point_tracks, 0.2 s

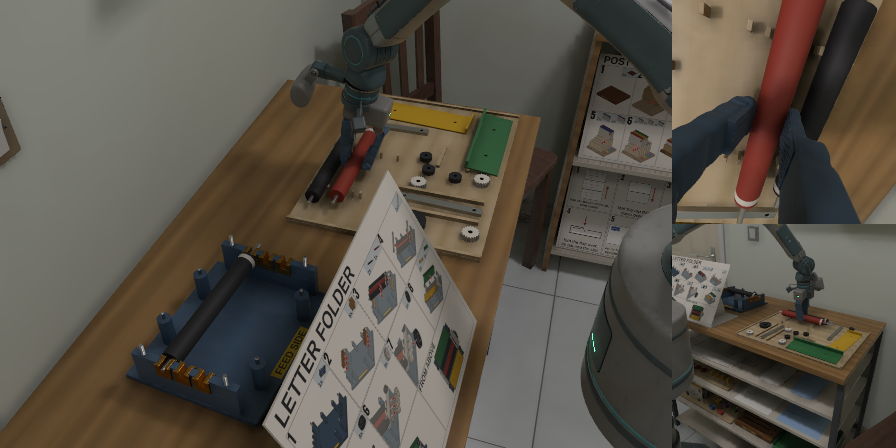R 26 -131 1336, -13 71 69, -93 -32 15, 28. Base. Camera 816, -3 -76 -65
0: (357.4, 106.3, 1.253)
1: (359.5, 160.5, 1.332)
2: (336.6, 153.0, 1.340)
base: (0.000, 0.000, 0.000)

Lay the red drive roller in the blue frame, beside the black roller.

0: (355.3, 94.8, 1.219)
1: (353.3, 150.3, 1.299)
2: (334.8, 143.9, 1.304)
